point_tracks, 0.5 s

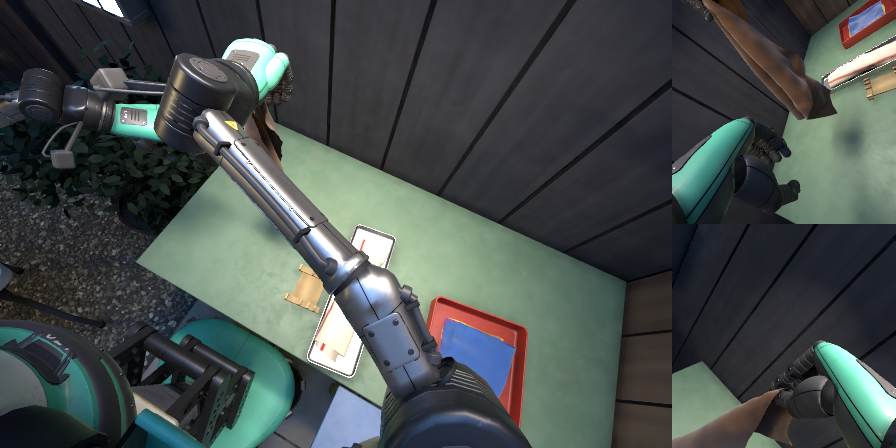R -117 -193 467, 2 7 100, 16 -98 7, 0, tips 16 42 125, 24 50 126, 3 48 126, -12 47 122, -27 49 109. L -328 -147 646, 11 28 95, -98 17 6, 32, tips 15 -25 124, 21 -71 125, 4 -72 125, -12 -74 122, -27 -75 109. Base. Camera 1560, 5 -43 -90
0: (230.5, 45.9, 0.347)
1: (257.4, 103.3, 0.466)
2: (259.8, 90.8, 0.467)
3: (0.016, 0.042, 0.125)
4: (0.024, 0.050, 0.126)
5: (0.003, 0.048, 0.126)
6: (-0.012, 0.047, 0.122)
7: (-0.027, 0.049, 0.109)
10: (139.7, 119.7, 0.532)
11: (168.8, 155.9, 0.648)
12: (192.1, 151.4, 0.645)
13: (0.015, -0.025, 0.124)
14: (0.021, -0.071, 0.125)
15: (0.004, -0.072, 0.125)
16: (-0.012, -0.074, 0.122)
17: (-0.027, -0.075, 0.109)
base: (0.000, 0.000, 0.000)

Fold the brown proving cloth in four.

0: (231.2, 36.9, 0.337)
1: (258.2, 98.2, 0.455)
2: (260.6, 85.5, 0.457)
3: (0.017, 0.066, 0.115)
4: (0.020, 0.036, 0.120)
5: (0.005, 0.041, 0.122)
10: (150.9, 115.1, 0.550)
11: (182.2, 164.5, 0.652)
12: (206.0, 155.0, 0.646)
13: (0.015, -0.021, 0.125)
14: (0.021, -0.073, 0.126)
15: (0.004, -0.073, 0.126)
16: (-0.012, -0.073, 0.122)
